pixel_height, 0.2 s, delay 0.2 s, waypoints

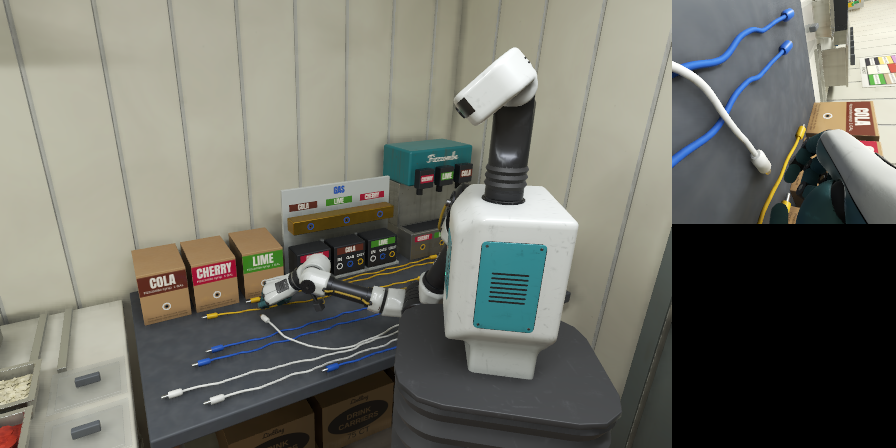R -200 711 1171, -28 75 59, -90 0 -43, 12, tips 18 28 106, 18 66 108, 7 43 74, -9 40 66, -21 39 60. Base. Camera 753, 0 35 94, 100 0 0

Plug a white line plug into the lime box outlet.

R267306042506477504501t500500500i500499500m500500499r500500500l499500500 B500500500
